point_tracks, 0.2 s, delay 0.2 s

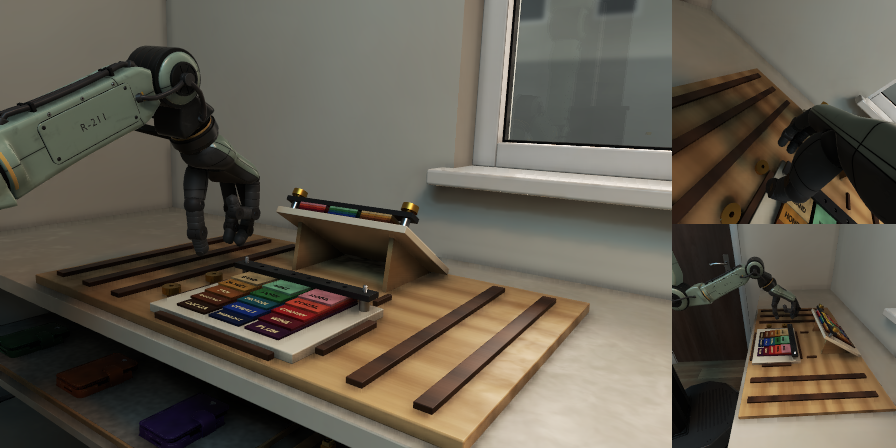R -178 21 838, -2 98 20, 46 -17 87, 55, tips 20 18 149, 30 93 150, 8 92 150, -13 49 80. Camera 277, 3 -98 -20
0: (216.7, 157.7, 0.814)
1: (201.5, 241.8, 0.806)
2: (233.6, 232.4, 0.871)
3: (0.020, 0.018, 0.149)
4: (0.030, 0.093, 0.150)
5: (0.008, 0.092, 0.150)
6: (-0.013, 0.049, 0.080)

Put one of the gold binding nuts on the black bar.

0: (210.8, 177.1, 0.825)
1: (199.7, 259.0, 0.824)
2: (224.0, 250.6, 0.875)
3: (0.020, 0.027, 0.149)
4: (0.030, 0.083, 0.150)
5: (0.008, 0.082, 0.150)
6: (-0.014, 0.049, 0.079)
